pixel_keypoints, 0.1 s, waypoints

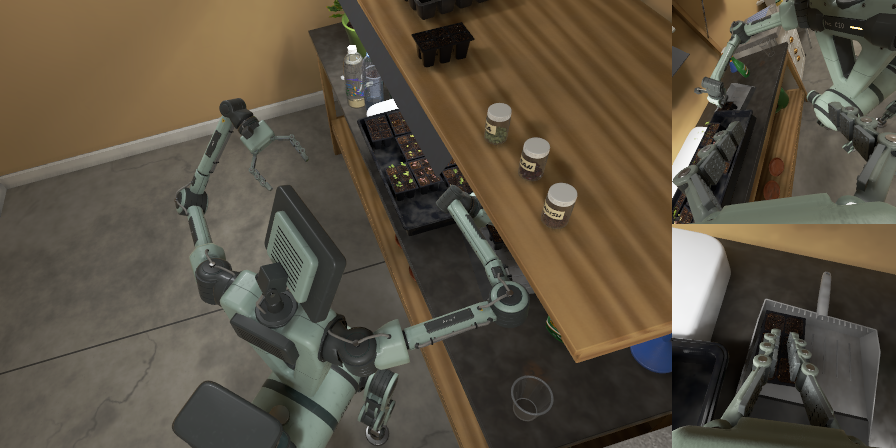R 505 -2 1488, 81 26 52, 16 76 -63, 13. L -128 -135 1396, 64 77 -3, -77 64 -6, 116. Camera 1301, -12 -62 -77

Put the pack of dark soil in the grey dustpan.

R637468487662480485666490489 L425376500
